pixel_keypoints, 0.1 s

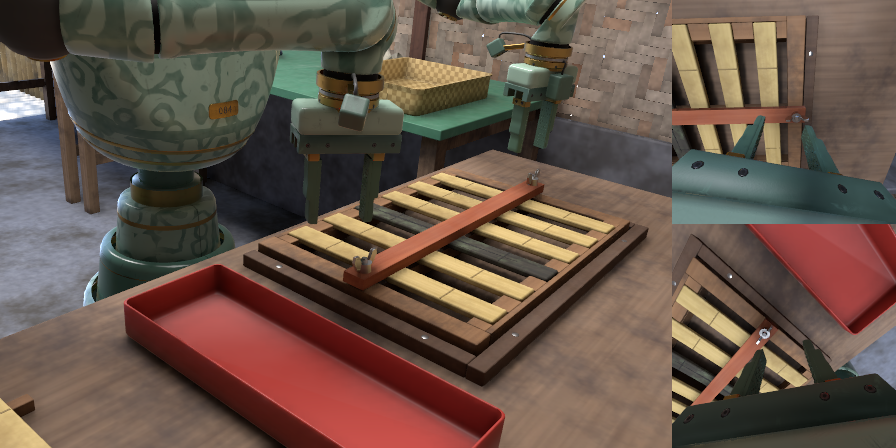R 4 -15 729, -8 91 40, -96 4 -27, 52. L 306 -130 1035, -8 91 41, 82 -18 55, 52. Base. Camera 392, 7 -91 -40

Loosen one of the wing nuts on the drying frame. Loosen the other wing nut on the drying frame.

R528339502550501483487490520 L712271512716383501676383521 B500500500
